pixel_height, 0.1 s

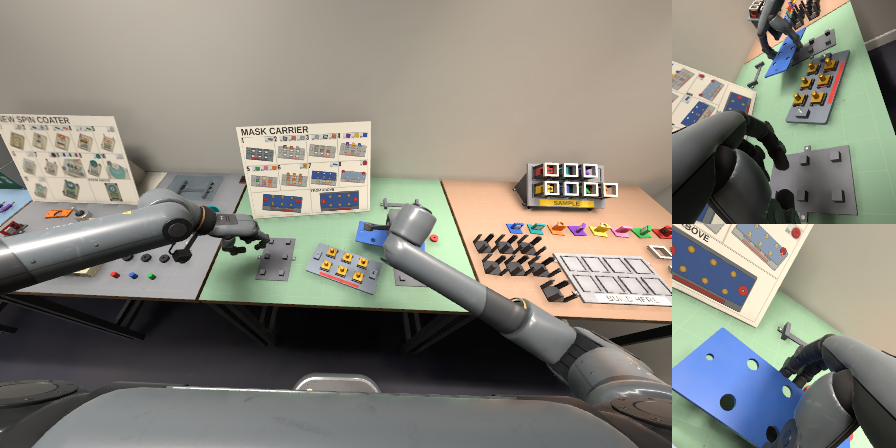R 165 552 392, 0 100 0, 23 0 97, 73, tips 17 2 124, 28 91 125, 6 91 125, -14 42 57. L -228 512 322, 0 100 0, -89 0 -46, 9, tips 17 -28 108, 26 -64 109, 6 -43 75, -13 -40 66. Base. Camera 618, 0 78 62, 100 0 0

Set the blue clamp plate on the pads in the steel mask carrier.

R377243066499505500485t501518500i499491500m500492499r500500500 L250248106500500500501t500499499i500500500m500500499r500500500 B500500500
